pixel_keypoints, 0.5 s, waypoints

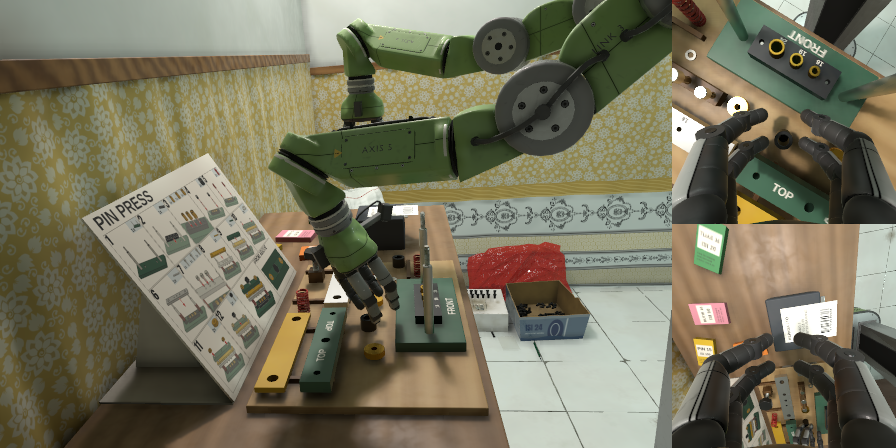R 68 -144 1153, 9 95 31, 96 0 -26, 22, tips 18 -19 147, 18 19 146, -18 19 146, -18 -19 147. L 62 122 798, 42 81 41, 38 25 -89, 35, tips 18 25 147, 18 -26 146, -18 -25 146, -18 26 147. Base. Camera 420, -9 -95 -31

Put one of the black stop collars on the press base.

R525323500522404500537403501t500500500i500500500m500499500r500500500 L507539505547640503530617507t500500500i500500500m500500500r500500499 B500500500
